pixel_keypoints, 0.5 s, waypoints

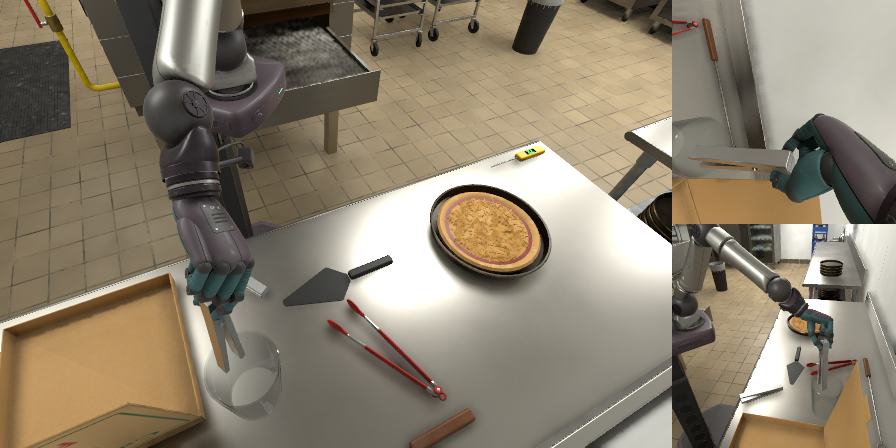R -162 102 462, -36 88 31, 80 46 -39, 8, tips 15 31 124, 15 63 125, 6 45 63, -10 43 56, -22 42 51. Camera 772, 3 -63 -78

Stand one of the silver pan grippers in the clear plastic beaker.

R411559659384655643393666652t500513496i502487496m500500500r500500500l500500500
